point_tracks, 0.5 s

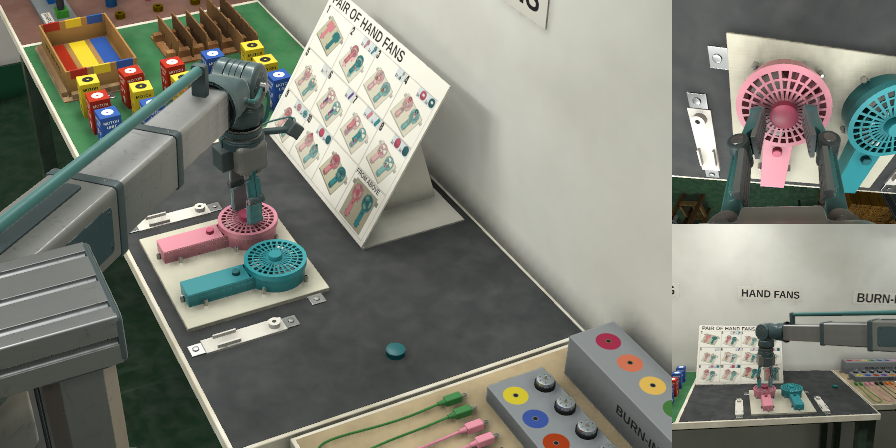R -145 -26 1816, 1 82 58, 57 47 -68, 36. Camera 1084, -1 -82 -58
0: (241.7, 143.2, 1.747)
1: (237.0, 198.9, 1.835)
2: (254.8, 214.9, 1.797)

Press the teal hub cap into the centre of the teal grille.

0: (255.3, 141.2, 1.709)
1: (249.8, 198.2, 1.797)
2: (268.2, 214.5, 1.759)
